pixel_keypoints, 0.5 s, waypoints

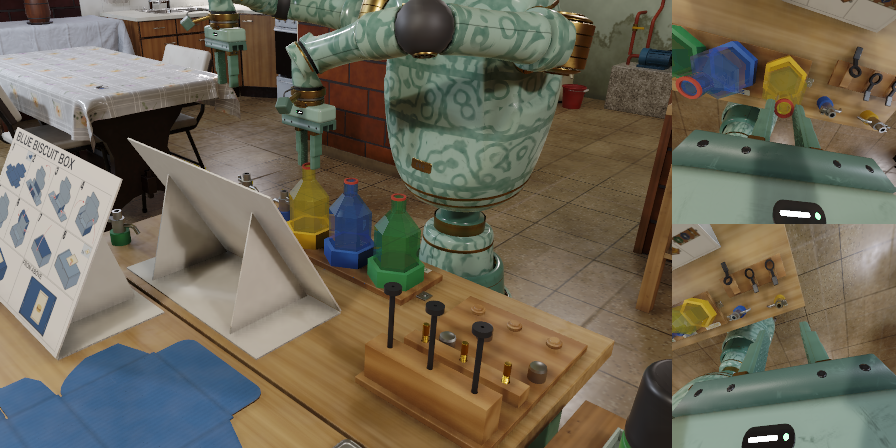R -256 -340 1420, -1 91 41, -64 -32 70, 43. L -56 -130 1238, -1 91 41, -72 -29 63, 26. Base. Camera 590, 1 -91 -42

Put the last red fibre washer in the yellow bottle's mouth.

R388206500 L471320498468404491474408505 B500500500
